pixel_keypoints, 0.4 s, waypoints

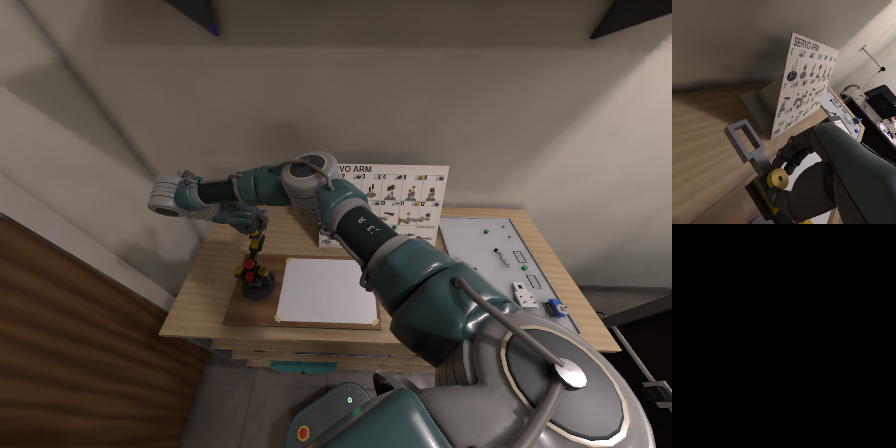R -243 14 655, 7 61 79, 91 -35 20, 19, tips 15 29 124, 25 63 126, 6 65 126, -10 43 56, -22 41 51. Base. Head -29 50. Camera 696, 0 -64 -77

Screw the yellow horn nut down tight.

R400463492410513487423497507t500496500i499504500m500504500r500500500l500500500 B500500500 E500500
